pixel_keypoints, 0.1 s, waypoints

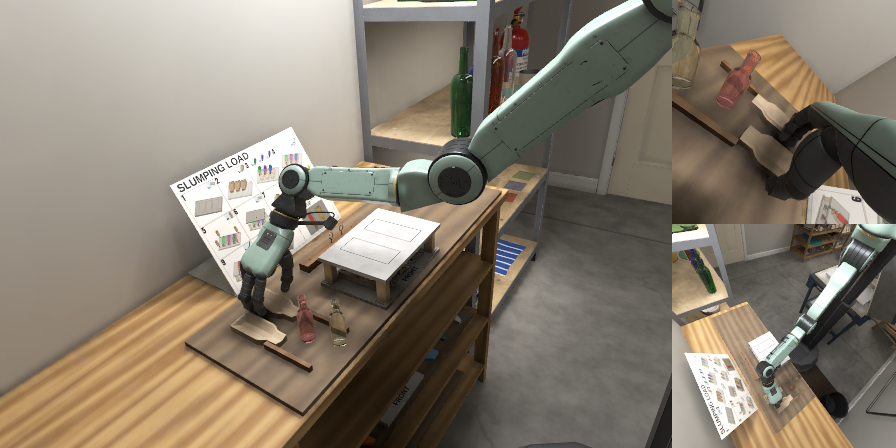R -143 161 1059, -2 82 57, -62 44 -65, 65, tips 19 14 148, 31 98 150, 8 98 150, -14 48 80. Base. Camera 697, -10 -86 -50

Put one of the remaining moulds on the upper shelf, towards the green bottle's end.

R432548504447596501424625506t500500500i500500500m500500500r500500500 B500500500
